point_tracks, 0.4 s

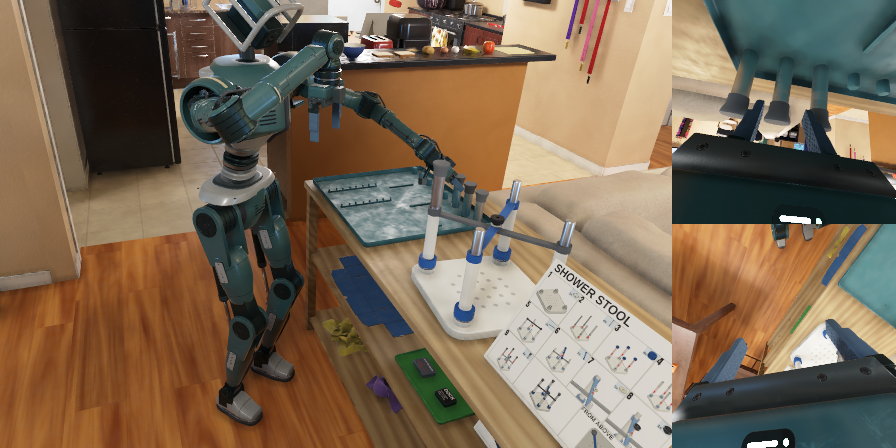R -27 -239 1337, -4 88 48, 43 -42 80, 110. L 439 -144 1919, 64 54 55, -31 -48 82, 54. Base. Camera 909, 4 -88 -48
0: (325.9, 81.6, 1.280)
1: (312.6, 136.3, 1.285)
2: (335.5, 122.3, 1.389)
10: (437.8, 164.0, 1.853)
11: (450.3, 179.5, 1.950)
12: (460.3, 187.9, 1.889)
base: (0.000, 0.000, 0.000)

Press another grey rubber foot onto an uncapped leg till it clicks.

10: (443.2, 170.7, 1.871)
11: (455.4, 185.8, 1.967)
12: (465.4, 194.4, 1.906)
